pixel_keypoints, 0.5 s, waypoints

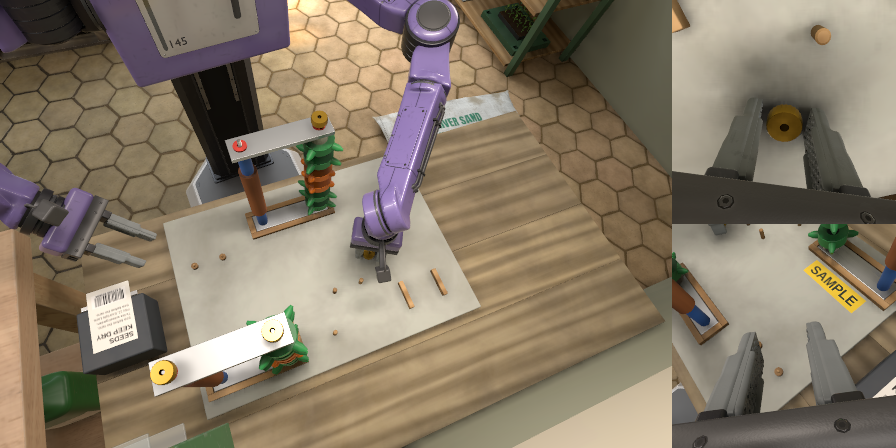R -320 40 604, 71 40 57, -17 90 -41, 36. L 73 63 805, -6 40 91, -99 -16 1, 35. Base. Camera 786, 6 -40 -91

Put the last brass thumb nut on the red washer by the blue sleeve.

L542510495528539496536542496
